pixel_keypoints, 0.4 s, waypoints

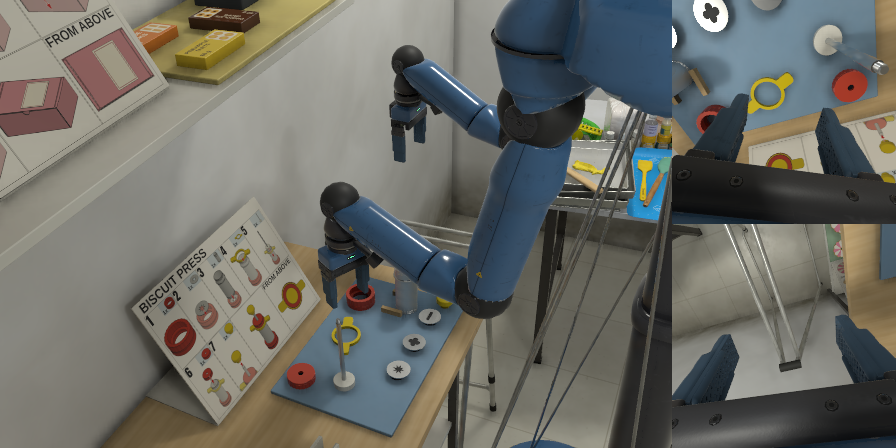R 182 -190 1818, 8 82 57, -53 52 -67, 94. L 23 141 1510, 7 82 57, -83 37 -42, 66. Base. Camera 1165, -8 -82 -57

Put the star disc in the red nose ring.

R571318500 L560603489542680494580660485 B500500500
